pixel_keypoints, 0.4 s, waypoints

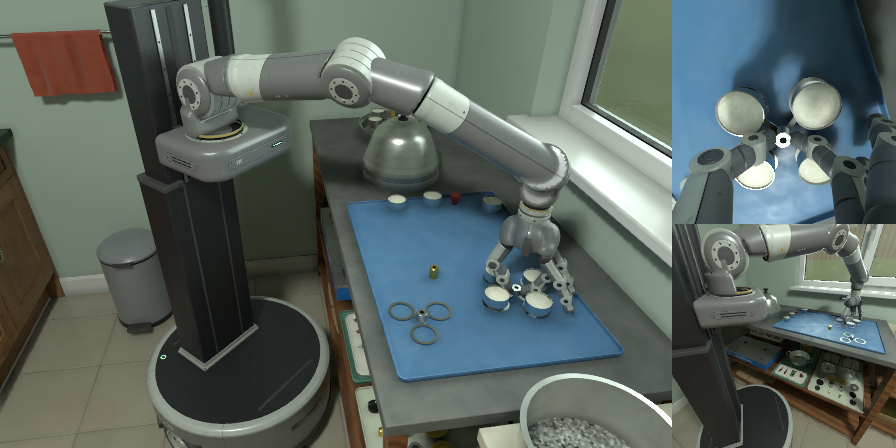R 392 132 1068, 2 85 53, 91 21 -36, 15, tips 0 -21 175, 30 105 171, 0 17 177, -30 105 171. Base. Camera 1508, -2 -84 -54

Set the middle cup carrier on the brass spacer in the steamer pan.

R692510491676579489686582494t500520492i500490504m500471486r500490505 B500500500
